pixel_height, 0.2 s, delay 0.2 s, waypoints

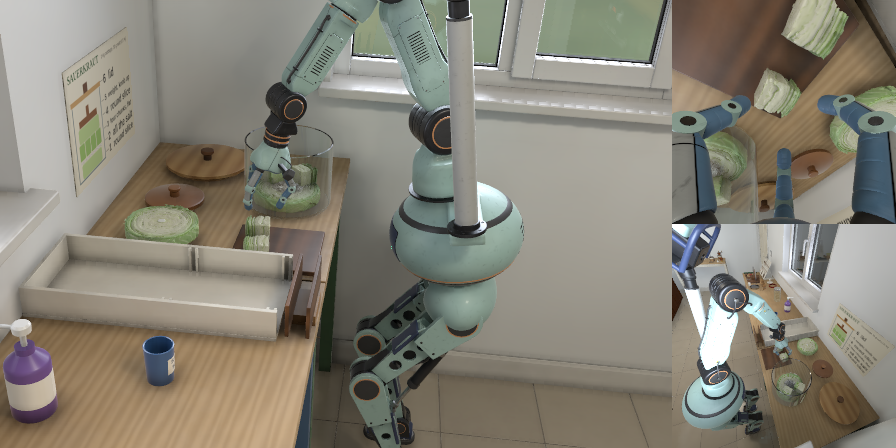R -138 823 1660, -22 97 0, -97 -22 -2, 78, tips 0 -47 147, 41 24 147, -41 24 147. Base. Camera 924, 2 47 88, 100 -5 0

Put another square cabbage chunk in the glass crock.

R259205085499497500501t500499500i500500500m500500500 B500500500
